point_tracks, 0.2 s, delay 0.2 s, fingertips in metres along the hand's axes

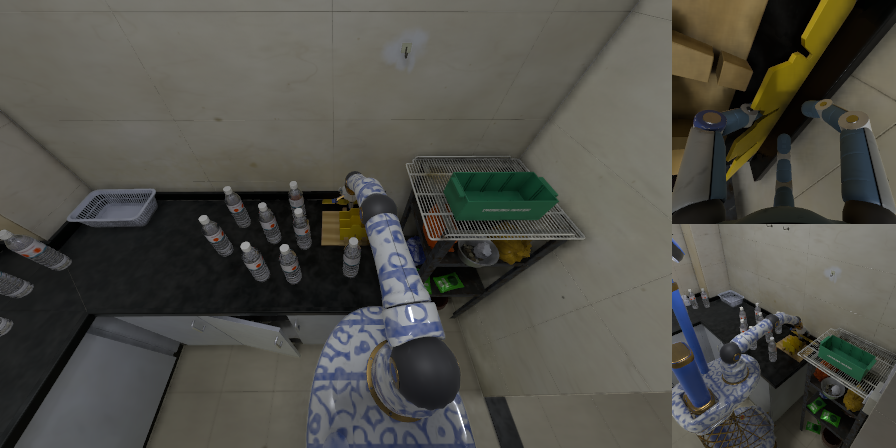R 70 -130 1116, -1 15 99, 0 -99 15, 47, tips 0 -31 147, 27 16 147, -27 16 147. Base. Head 0 52. Camera 849, 0 -62 -78
0: (351.0, 189.8, 0.998)
1: (349.2, 203.5, 1.111)
2: (349.0, 190.5, 1.121)
3 thumb: (0.000, -0.031, 0.147)
4 index: (0.027, 0.016, 0.147)
5 middle: (-0.027, 0.016, 0.147)
base: (0.000, 0.000, 0.000)
head: (-0.001, 0.902)

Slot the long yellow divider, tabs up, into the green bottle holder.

0: (351.2, 187.9, 0.988)
1: (349.3, 201.1, 1.104)
2: (349.2, 188.0, 1.112)
head: (-0.003, 0.901)
